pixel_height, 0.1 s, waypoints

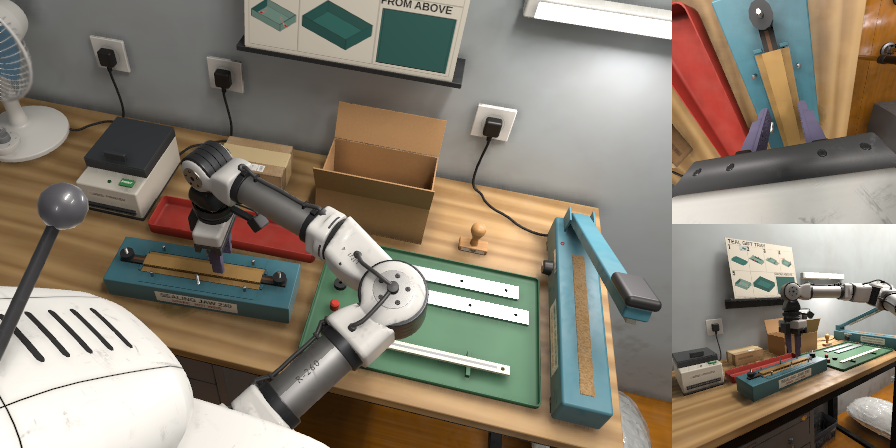R -171 838 670, 0 100 -1, -16 -1 -99, 38. Base. Camera 945, 4 74 67, 100 -5 0

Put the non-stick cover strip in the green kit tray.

R220258101500500500500 B500500500
